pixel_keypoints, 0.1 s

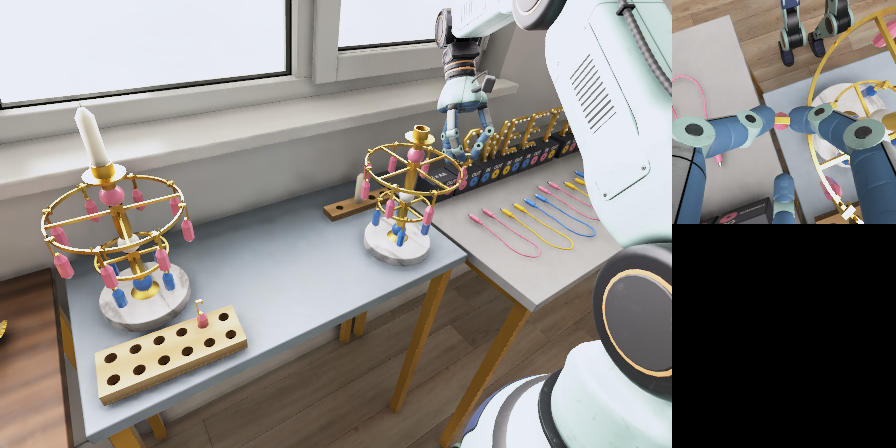R 263 -142 778, 8 99 7, -95 5 29, 42, tips 0 -15 146, 11 6 146, -51 30 147. Base. Camera 574, 7 -78 -62

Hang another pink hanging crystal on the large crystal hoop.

R618306496635394498607397496t500502500i498498500m500500500
